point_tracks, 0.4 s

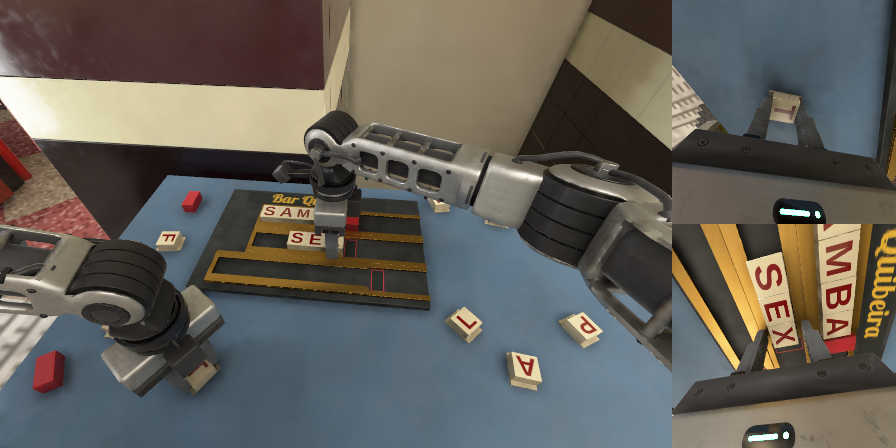R -4 30 576, 0 70 72, 9 -71 69, 48. L -193 198 431, 0 70 72, 63 -56 54, 33. Base. Head 0 46. Camera 468, 0 -70 -72
0: (332.1, 188.8, 0.490)
1: (330.9, 253.9, 0.552)
2: (334.5, 226.1, 0.599)
10: (159.6, 326.6, 0.345)
11: (210.9, 352.0, 0.445)
12: (177.3, 383.2, 0.416)
base: (0.000, 0.000, 0.000)
head: (0.000, 0.801)

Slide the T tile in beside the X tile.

0: (332.7, 181.8, 0.479)
1: (331.2, 249.0, 0.542)
2: (334.9, 221.0, 0.589)
10: (153.6, 318.7, 0.332)
11: (204.4, 349.5, 0.430)
12: (177.0, 374.6, 0.407)
